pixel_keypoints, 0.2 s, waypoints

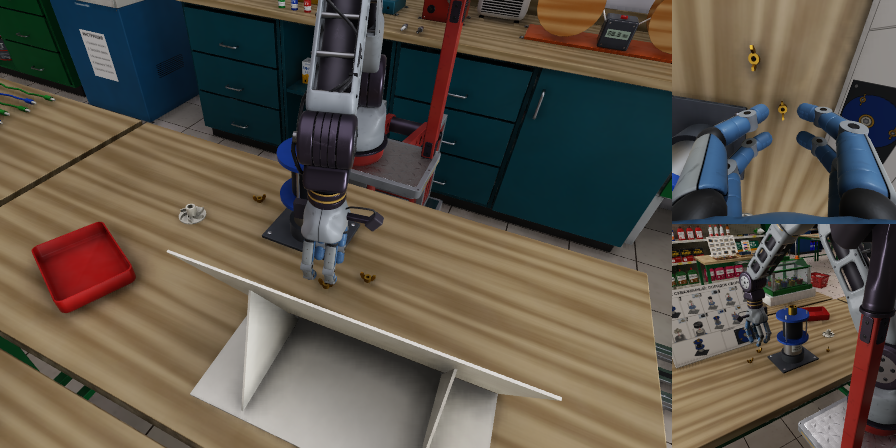R -19 72 749, -3 75 66, -24 64 -73, 31, tips 19 -24 146, 18 23 146, -18 23 146, -18 -23 146. Base. Camera 611, 3 -75 -66

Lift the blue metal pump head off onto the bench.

R490437434493502453485545428t500489500i500512500m500512500r500488500 B500500500
